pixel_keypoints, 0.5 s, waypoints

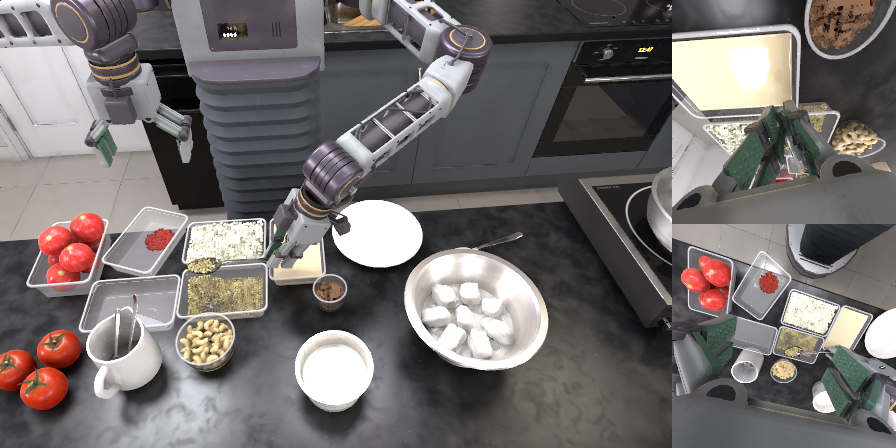R -307 -113 741, -1 68 73, 99 -7 8, 112. L -106 62 865, -44 63 64, 28 77 -57, 11. Camera 761, 1 -68 -73

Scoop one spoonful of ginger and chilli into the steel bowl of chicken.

R289299500271400500355393500 L501473471474541477471529470
